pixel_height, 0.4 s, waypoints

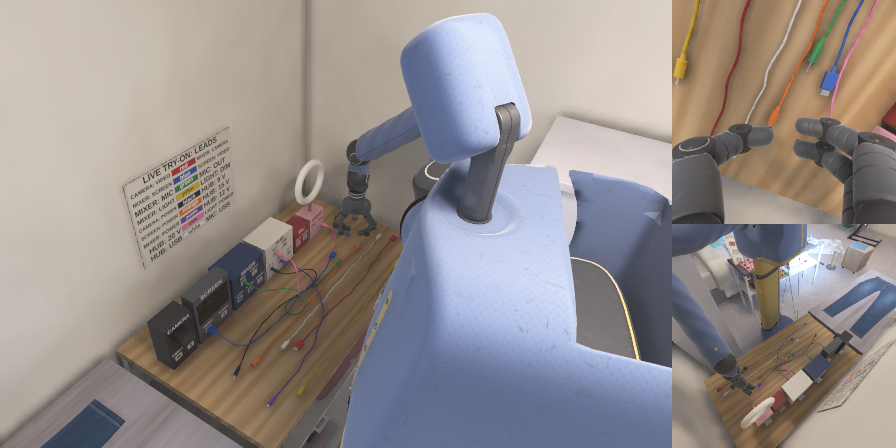R 116 1167 1441, 1 100 3, -99 1 14, 24, tips 0 -24 159, 15 22 160, -15 22 160. Base. Camera 1234, 3 61 79, 100 -4 0

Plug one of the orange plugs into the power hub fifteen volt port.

R355240048499531501501t500499500i500501500m500500501 B500500500
